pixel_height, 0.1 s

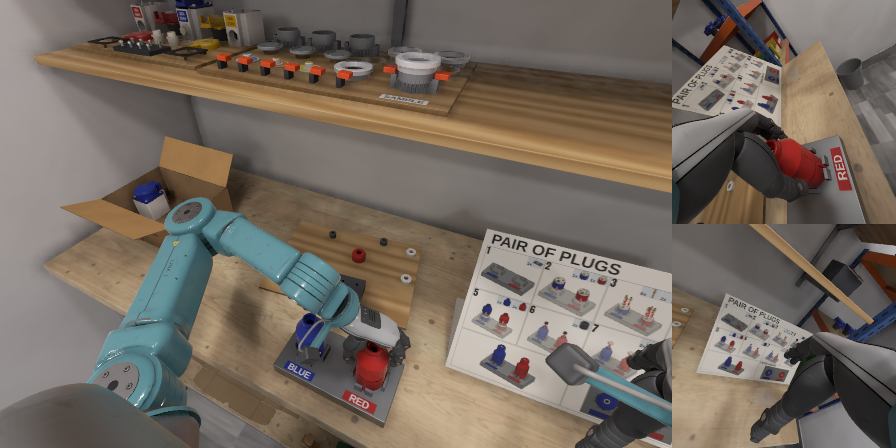R 266 326 121, 1 99 14, 80 -10 60, 96, tips 15 -12 123, 21 106 124, 4 106 125. L 66 562 288, -1 100 0, -100 -1 -2, 63, tips 15 -8 124, 21 -85 125, 4 -85 125. Base. Camera 668, 0 65 76, 100 0 0

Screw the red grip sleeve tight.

R618404342 L373357107500452499490t500496500i500504500m500504500 B500500500
